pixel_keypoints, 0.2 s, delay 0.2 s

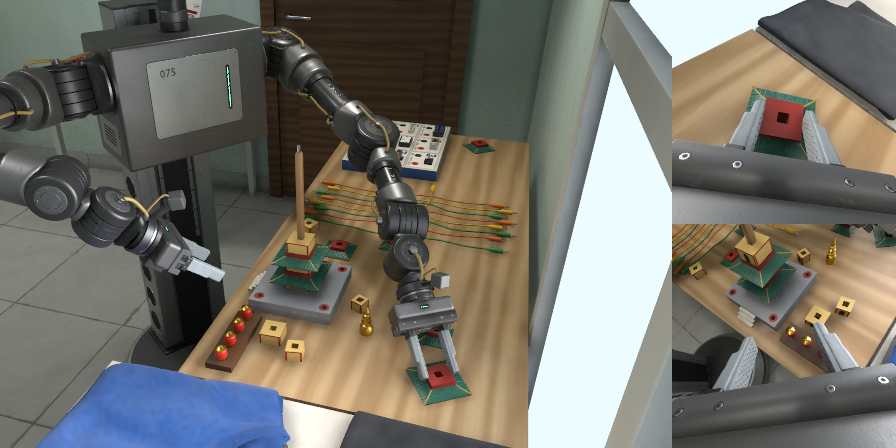R -227 70 1060, 64 39 66, 50 44 -75, 66. L 176 251 1025, 22 89 -40, -96 13 -24, 44. Base. Camera 762, 1 -86 -51

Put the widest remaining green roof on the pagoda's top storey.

R316520500 L581613497586715498615707495 B500500500
